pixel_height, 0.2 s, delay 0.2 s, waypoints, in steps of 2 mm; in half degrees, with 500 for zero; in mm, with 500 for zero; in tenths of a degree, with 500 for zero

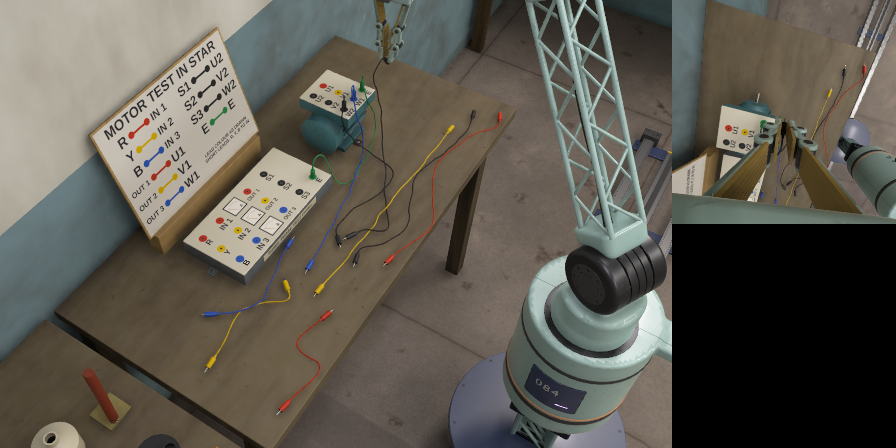R 123 1214 1510, -2 100 -7, 90 -2 -43, 10. Base. Camera 2281, 0 78 62, 100 1 0

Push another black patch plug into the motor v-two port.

R346056536454490521490 B500500500
